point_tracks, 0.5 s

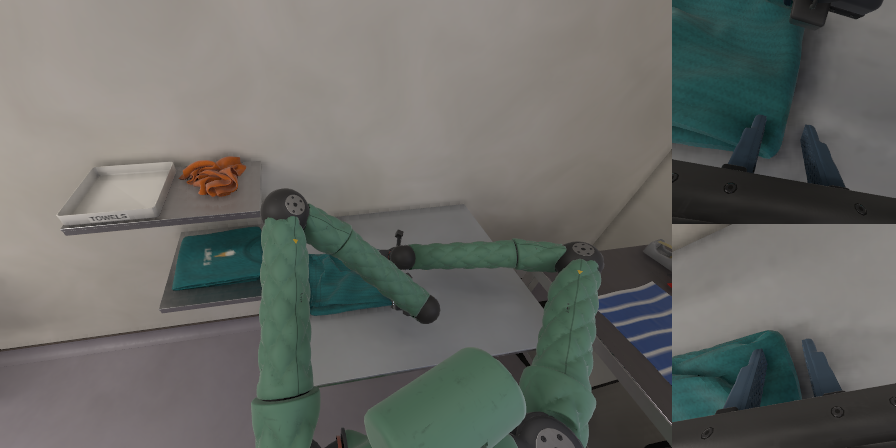R 191 125 1263, -19 5 98, 98 0 19, 38. L 223 260 1116, -19 6 98, 98 -1 19, 38. Base. Camera 966, 2 -74 -67
0: (392.7, 255.1, 1.145)
1: (374.9, 253.8, 1.257)
2: (388.5, 253.5, 1.268)
10: (410.9, 301.6, 0.998)
11: (404.2, 294.7, 1.121)
12: (389.1, 295.6, 1.110)
base: (0.000, 0.000, 0.000)

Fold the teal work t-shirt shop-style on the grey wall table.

0: (388.0, 255.7, 1.144)
1: (370.6, 254.3, 1.256)
2: (384.3, 254.0, 1.267)
10: (405.7, 302.4, 0.996)
11: (399.6, 295.4, 1.120)
12: (384.4, 296.3, 1.109)
